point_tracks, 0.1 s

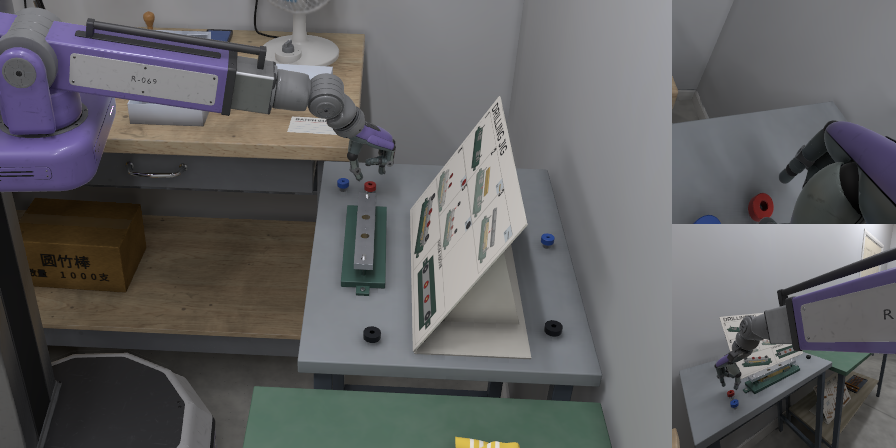R 72 -108 1838, -1 83 56, 89 -25 38, 18, tips 15 21 122, 15 74 123, 6 36 87, -9 31 78, -18 32 70. Base. Camera 1844, 1 -82 -57
0: (372.0, 118.2, 1.770)
1: (361.7, 172.5, 1.830)
2: (378.2, 168.3, 1.845)
3: (0.015, 0.021, 0.122)
4: (0.015, 0.074, 0.123)
5: (0.006, 0.036, 0.087)
6: (-0.009, 0.031, 0.078)
7: (-0.018, 0.032, 0.070)
base: (0.000, 0.000, 0.000)

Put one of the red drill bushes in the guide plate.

0: (371.9, 119.7, 1.772)
1: (361.4, 174.0, 1.832)
2: (378.4, 169.6, 1.847)
4: (0.015, 0.075, 0.123)
5: (0.005, 0.036, 0.087)
6: (-0.009, 0.031, 0.077)
7: (-0.018, 0.032, 0.071)
